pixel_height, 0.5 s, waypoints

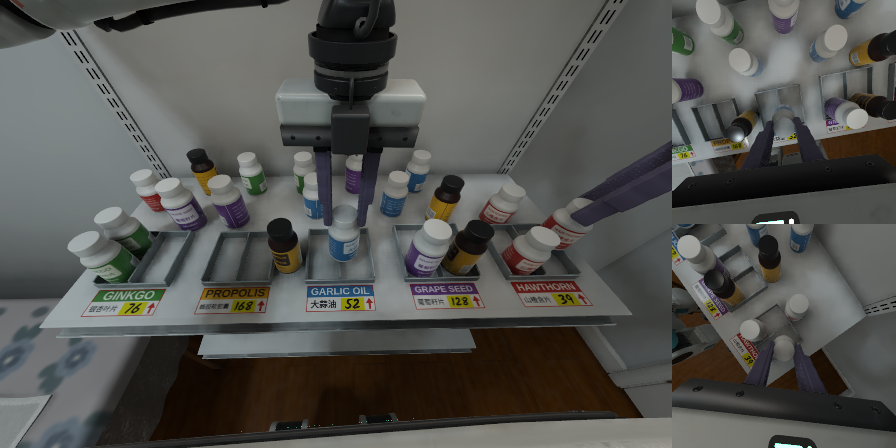R 388 240 249, -18 97 16, 67 0 75, 36. L 13 232 226, 0 100 -1, 100 0 -3, 37. Base. Head -3 48. Camera 350, 0 74 67, 100 0 0

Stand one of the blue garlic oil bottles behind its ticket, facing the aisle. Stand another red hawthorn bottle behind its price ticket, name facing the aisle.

R597224107499441500464 L359224115500587500464 B500500500 E500500
